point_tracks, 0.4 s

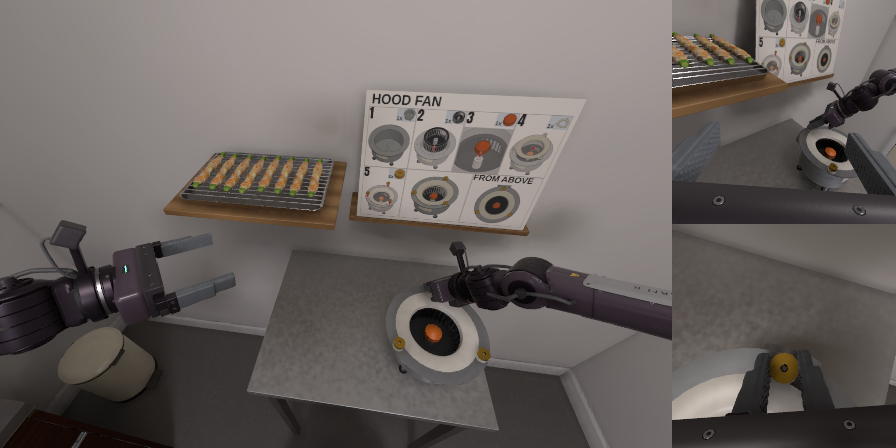R 263 167 710, -16 20 97, 96 -21 20, 23. L -193 56 413, 80 -23 56, 60 45 -67, 110. Base. Head 0 44. Camera 774, 0 -72 -70
0: (459.2, 285.7, 0.594)
1: (424.8, 286.4, 0.705)
2: (438.8, 282.4, 0.714)
10: (117.7, 285.8, 0.346)
11: (226.2, 282.7, 0.370)
12: (202.7, 238.1, 0.457)
base: (0.000, 0.000, 0.000)
head: (0.005, 0.768)

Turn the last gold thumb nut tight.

0: (445.1, 286.4, 0.592)
1: (427.8, 284.0, 0.711)
2: (435.4, 285.1, 0.708)
10: (117.7, 285.9, 0.347)
11: (226.2, 282.8, 0.370)
12: (202.6, 238.1, 0.457)
